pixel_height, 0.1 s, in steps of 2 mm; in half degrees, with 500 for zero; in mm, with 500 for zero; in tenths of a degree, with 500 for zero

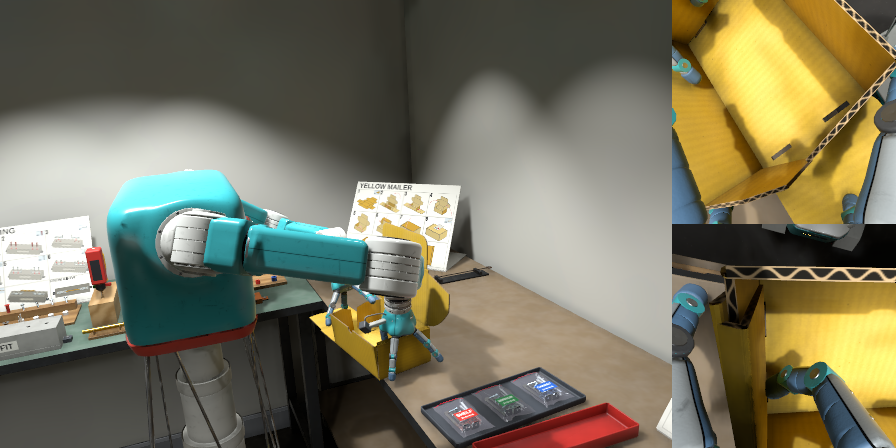R 91 616 1086, -4 100 7, 28 -6 96, 126, tips 0 -75 121, -11 0 109, 0 90 112, -94 0 110. L 11 585 1259, 28 83 -49, -87 0 -49, 126, tips 0 87 114, 97 0 107, 0 -77 122, -84 0 117. Base. Camera 1461, -2 26 97, 100 8 0

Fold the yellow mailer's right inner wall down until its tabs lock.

R398357422500500500500t500501500i498500496m500501500r500500499 L359319432499499501500t500500500i501500499m500507503r504500502 B500500500
